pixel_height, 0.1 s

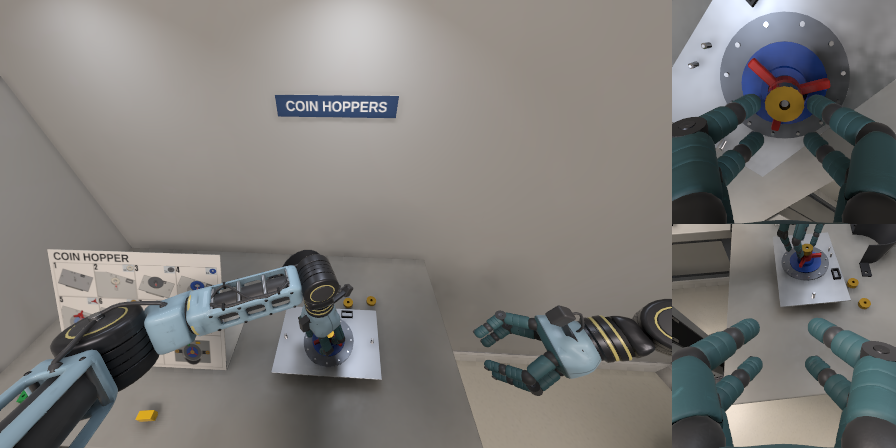R 273 437 179, -78 62 12, 15 0 99, 38, tips 19 -27 131, 19 27 131, -19 27 131, -19 -27 131. L -34 567 271, 0 100 0, 65 0 -76, 35, tips 18 26 131, 19 -26 131, -19 -26 131, -19 26 131. Base. Camera 664, 0 63 78, 100 0 0

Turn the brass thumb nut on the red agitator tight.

R490352227t500500500i500500500m500501500r500500500 L324336098500459500501t500500499i500500500m500500500r500500500 B500500500
